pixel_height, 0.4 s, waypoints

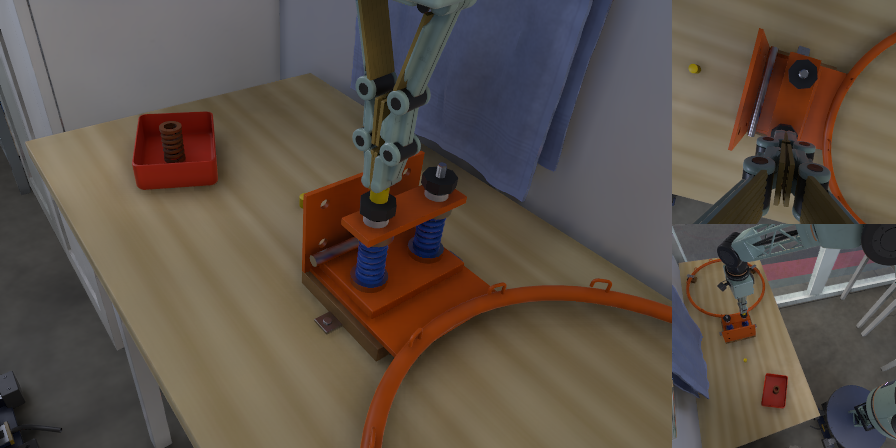R 59 276 442, 0 100 0, 70 0 -71, 0. Camera 465, 3 62 78, 100 -5 0

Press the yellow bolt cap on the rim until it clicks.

R383157197500500500500
